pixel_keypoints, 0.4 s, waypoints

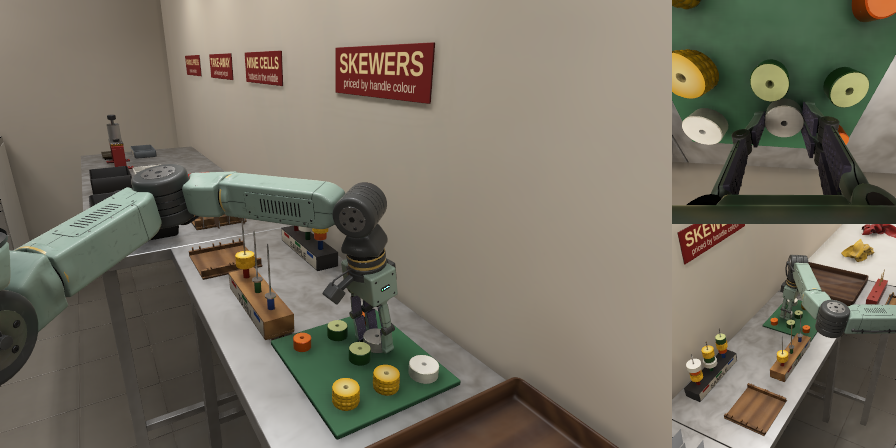R 72 197 778, 14 89 43, -56 -29 78, 46. Camera 489, 0 -94 -35

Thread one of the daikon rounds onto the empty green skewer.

R532572497550670500529645494
